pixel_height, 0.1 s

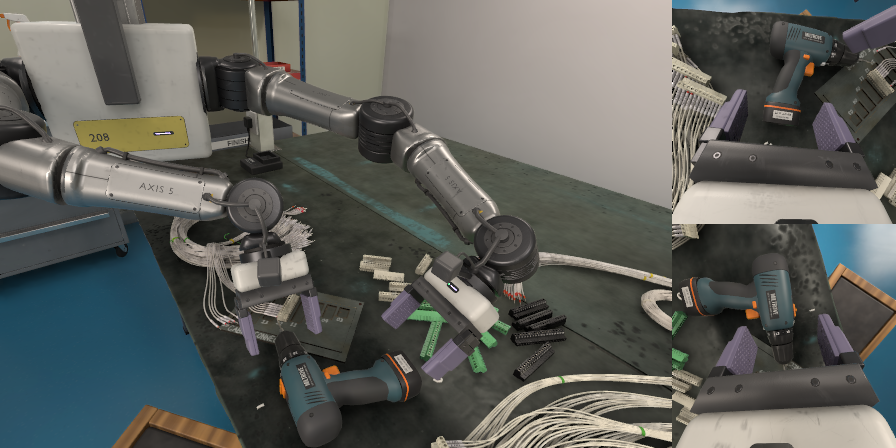R -63 368 330, 23 84 -49, -90 0 -43, 76. L 113 370 321, -69 64 -33, -43 0 90, 82. Base. Camera 465, 1 51 86, 100 -2 0

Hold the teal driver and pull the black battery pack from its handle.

R282332097 L413339096500500500500 B500500500
